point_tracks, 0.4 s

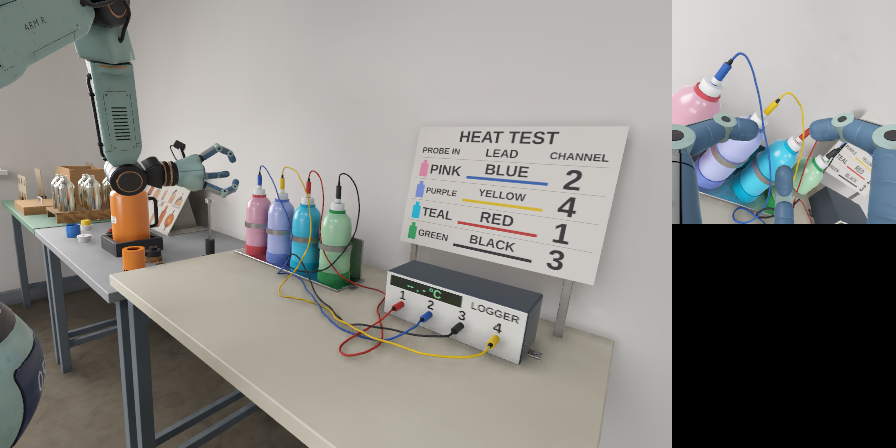R -274 -139 931, 75 -12 64, 65 -4 -76, 52, tips 0 -34 135, 29 17 135, -29 17 135. Base. Camera 345, 6 -98 -20
0: (186.1, 172.3, 0.854)
1: (226.9, 173.0, 0.959)
2: (238.1, 168.9, 0.904)
3: (0.000, -0.034, 0.135)
4: (0.029, 0.017, 0.135)
5: (-0.029, 0.017, 0.135)
base: (0.000, 0.000, 0.000)

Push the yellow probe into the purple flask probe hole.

done
